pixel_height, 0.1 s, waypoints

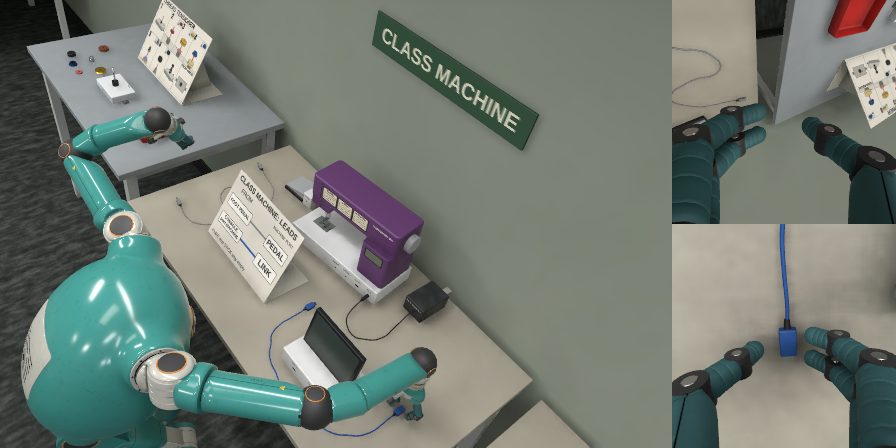R 361 1383 709, 0 100 -1, -61 0 79, 36, tips 0 -27 146, 12 26 147, -12 26 147. L -351 1104 1460, 11 69 72, -58 -54 61, 31, tips 0 25 145, 12 -24 146, -12 -24 146. Base. Camera 1418, 9 70 71, 99 -13 0

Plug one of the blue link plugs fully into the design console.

R399407031500501499500t500500500i500500500m500500500 L182132314500500500499t500500500i500500500m500500500 B500500500
